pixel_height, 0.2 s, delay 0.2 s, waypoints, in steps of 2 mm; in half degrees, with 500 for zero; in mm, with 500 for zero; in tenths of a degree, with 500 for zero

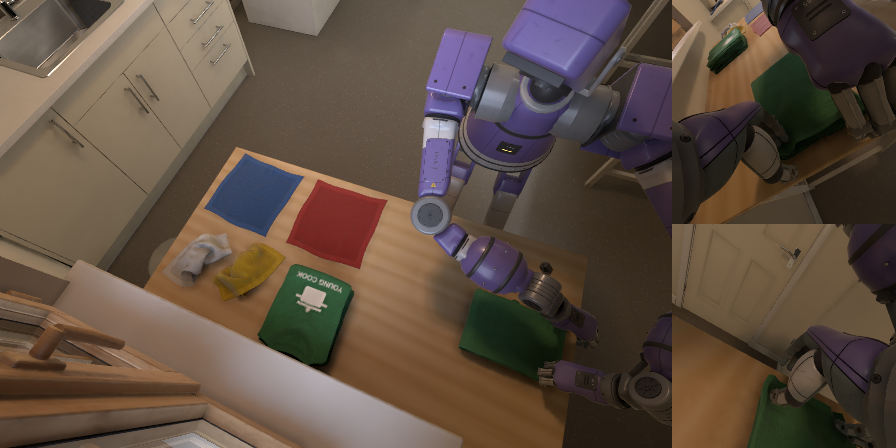R 522 962 146, 18 98 -10, 86 -20 -46, 40, tips 15 19 124, 21 74 125, 4 74 125, -12 75 122. L 473 961 30, 16 99 -7, 91 -17 -39, 41, tips 15 -19 124, 21 -75 125, 4 -74 126, -13 -75 122. Base. Camera 1816, -7 90 44, 100 8 0

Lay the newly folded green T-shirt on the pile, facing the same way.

R577324449503509506499t500500500i500500500m500500500r500500500 L570376449504500508501t500500500i500500500m500500500 B500500500
